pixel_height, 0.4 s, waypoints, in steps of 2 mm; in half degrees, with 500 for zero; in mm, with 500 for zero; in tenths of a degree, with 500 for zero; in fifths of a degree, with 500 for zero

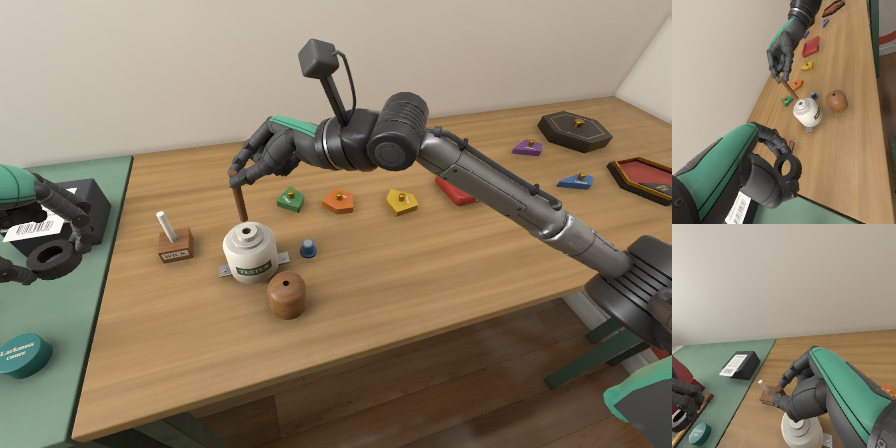R -121 262 334, -78 58 -25, -30 0 95, 0, tips 15 36 124, 16 58 126, 7 45 63, -10 41 57, -22 41 51. L -296 280 206, 1 100 0, -54 1 -84, 37, tips 15 -20 124, 24 -72 125, 7 -73 125, -10 -43 55, -22 -42 50. Base. Head -17 39. Camera 1284, 3 73 69, 100 -4 0

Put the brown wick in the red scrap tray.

R270171506504499487499t501512496i502488496m500500500r500501499l501499500 L051255502500500500485t500490498i499503499m500506498r500500500l501502502 B501500500
